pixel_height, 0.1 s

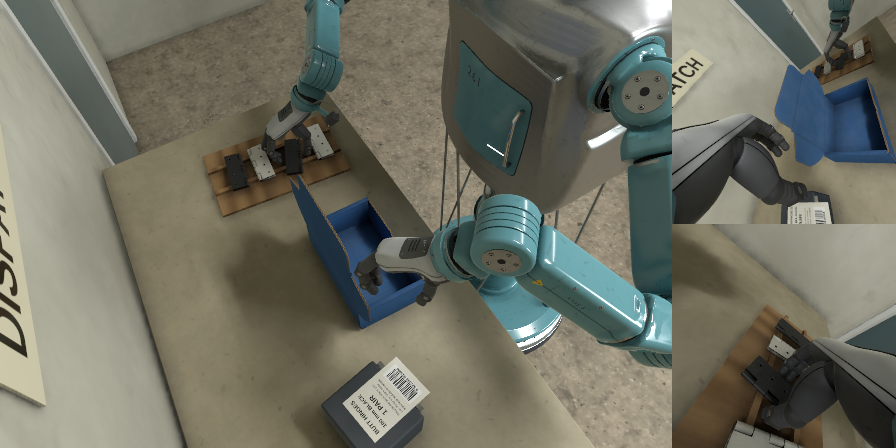R -183 875 801, 5 100 1, -99 5 -16, 51, tips 15 14 124, 21 79 126, 4 80 125. L 26 674 344, -11 99 -9, 92 6 -38, 53, tips 15 -13 124, 21 -80 126, 4 -81 125. Base. Camera 902, -8 82 56, 100 9 0

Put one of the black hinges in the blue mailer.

R291153026500500500499t500501500i500499500m500498500 L398289227500500500501t500501500i500501500m500500500 B500500500
